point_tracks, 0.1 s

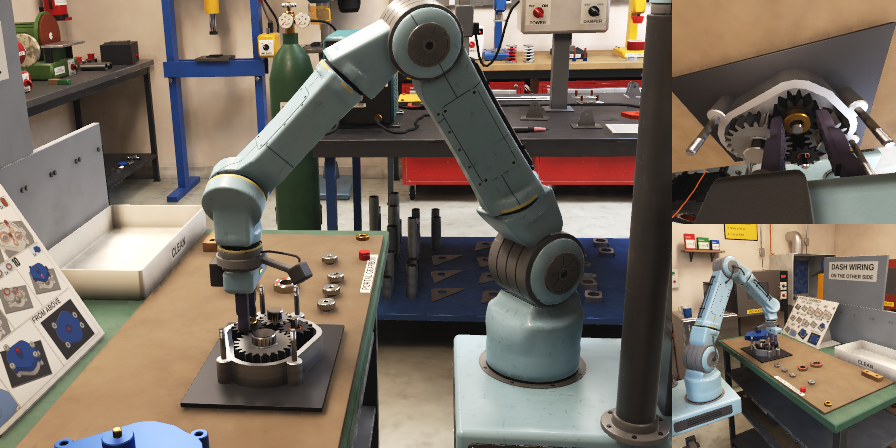R -133 142 1197, 2 95 30, 12 -30 95, 32. Base. Camera 563, -3 -95 -30
0: (238.9, 242.2, 1.161)
1: (239.6, 327.7, 1.172)
2: (247.7, 313.1, 1.222)
base: (0.000, 0.000, 0.000)

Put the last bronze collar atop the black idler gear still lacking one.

0: (238.2, 236.0, 1.157)
1: (238.9, 321.9, 1.168)
2: (247.1, 307.4, 1.217)
